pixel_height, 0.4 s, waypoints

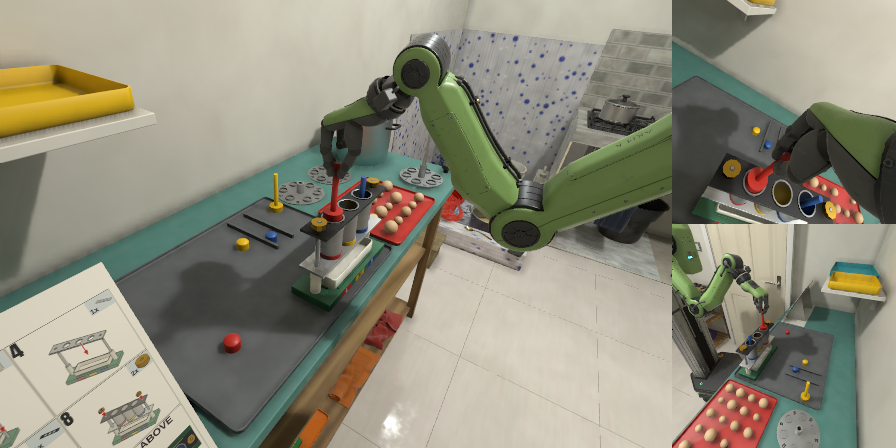R 22 263 583, -5 100 2, -79 -6 61, 2, tips 15 37 124, 24 53 126, 6 56 125, -11 43 56. Base. Camera 545, 4 55 84, 100 -7 0

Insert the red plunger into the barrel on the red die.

R335177263499500501498t501509497i499496498m500494497r500500500 B500500500
